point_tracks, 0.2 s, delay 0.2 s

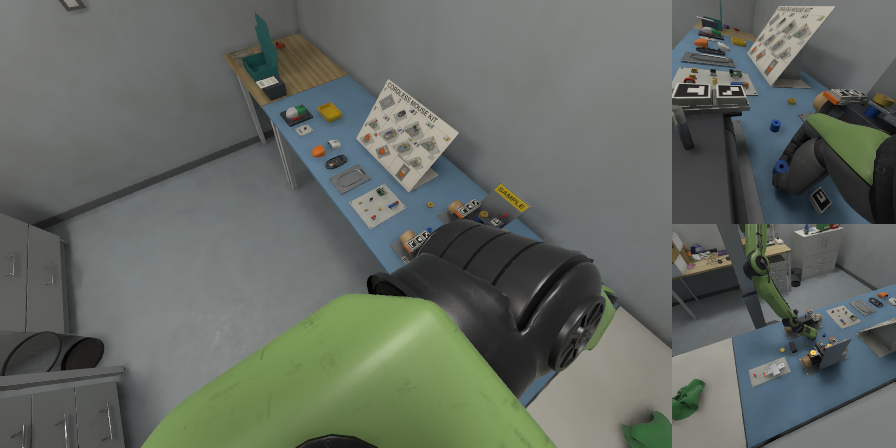R 412 100 879, -29 41 86, 17 -87 47, 6, tips 15 31 124, 16 60 125, 6 44 72, -10 40 64. Base. Camera 838, 0 -48 -88
0: (464.1, 237.7, 0.775)
1: (440.1, 251.6, 0.873)
2: (439.8, 245.5, 0.885)
3: (0.015, 0.031, 0.124)
4: (0.016, 0.060, 0.125)
5: (0.006, 0.044, 0.072)
6: (-0.010, 0.040, 0.064)
base: (0.000, 0.000, 0.000)

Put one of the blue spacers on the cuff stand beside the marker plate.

0: (466.0, 235.9, 0.766)
1: (441.5, 249.8, 0.864)
2: (441.0, 245.1, 0.873)
3: (0.016, 0.044, 0.120)
4: (0.018, 0.048, 0.121)
5: (0.006, 0.044, 0.067)
6: (-0.010, 0.040, 0.060)
